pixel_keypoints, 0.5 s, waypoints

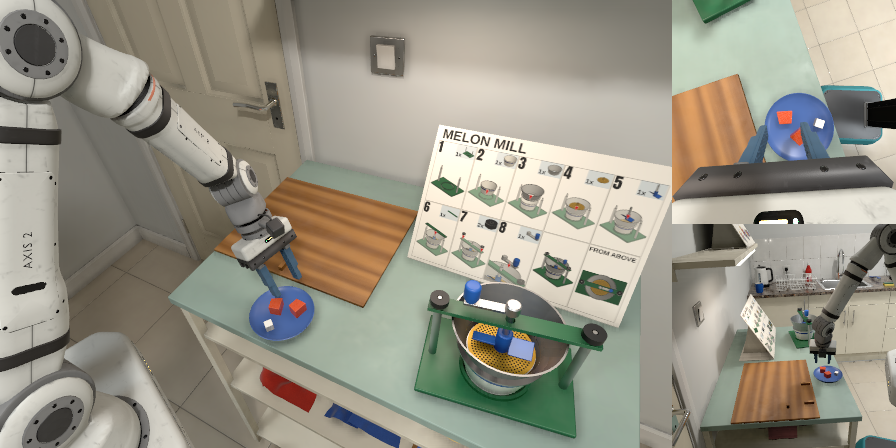R -101 114 803, 36 84 42, -67 54 -51, 46. Base. Camera 693, -8 -74 -66

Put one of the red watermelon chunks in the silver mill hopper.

R436546529471603524449631530 B500500500
